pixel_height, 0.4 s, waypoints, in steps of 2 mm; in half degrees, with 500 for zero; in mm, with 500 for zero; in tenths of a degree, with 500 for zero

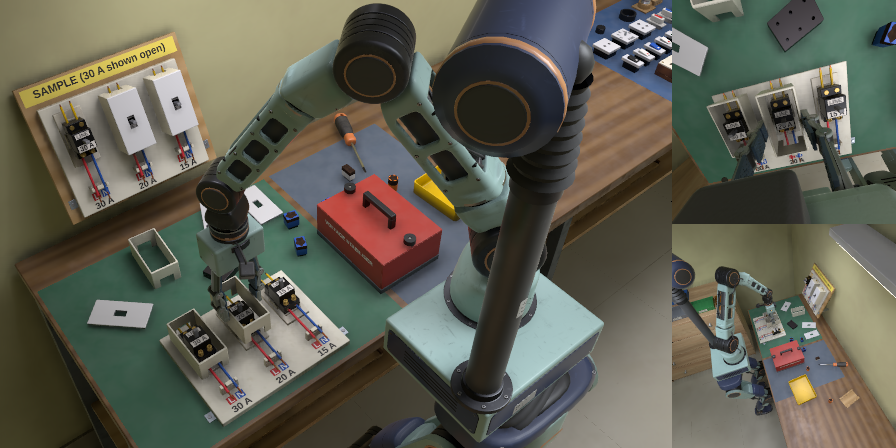R -167 1033 822, 0 100 0, 77 0 64, 56. Base. Camera 1920, 0 71 70, 100 -1 0

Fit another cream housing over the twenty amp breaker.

R239307432500501499491 B500500500
